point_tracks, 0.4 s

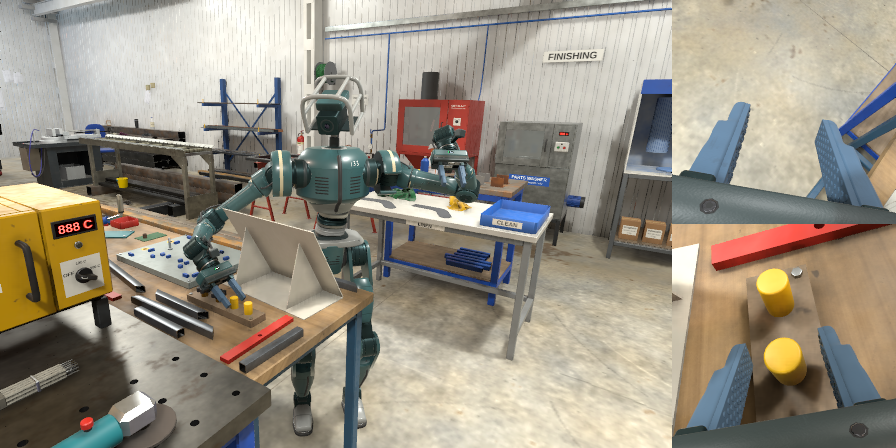R -306 229 1232, 64 73 -24, -56 23 -80, 49. L 363 -129 1262, -2 81 -58, -100 -3 -1, 49. Base. Camera 619, 2 -96 -28
0: (210.9, 268.8, 1.261)
1: (241.9, 294.6, 1.259)
2: (224.5, 303.3, 1.204)
10: (447.2, 153.6, 1.332)
11: (441.4, 180.9, 1.262)
12: (463.7, 181.7, 1.262)
base: (0.000, 0.000, 0.000)

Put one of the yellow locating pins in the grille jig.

0: (210.8, 268.6, 1.261)
1: (237.1, 296.8, 1.244)
2: (229.5, 300.6, 1.219)
